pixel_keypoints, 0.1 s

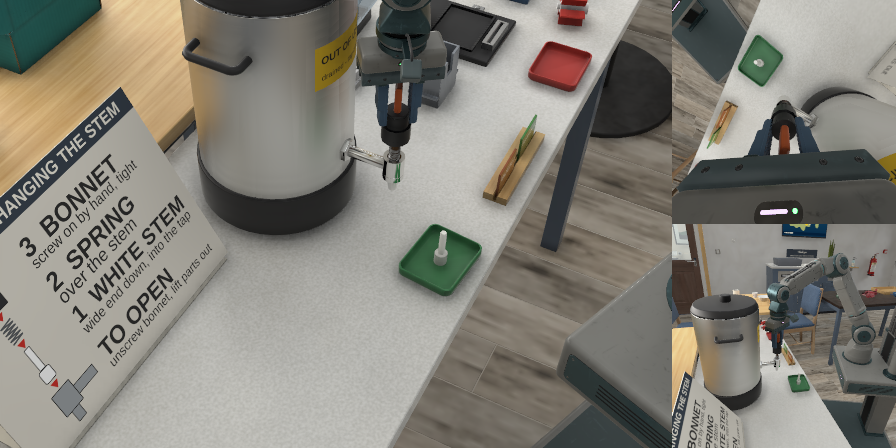R 85 -153 1340, -1 67 74, -99 11 -11, 31. Camera 1105, 1 -68 -73

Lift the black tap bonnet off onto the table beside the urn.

R565220494567325492553326496
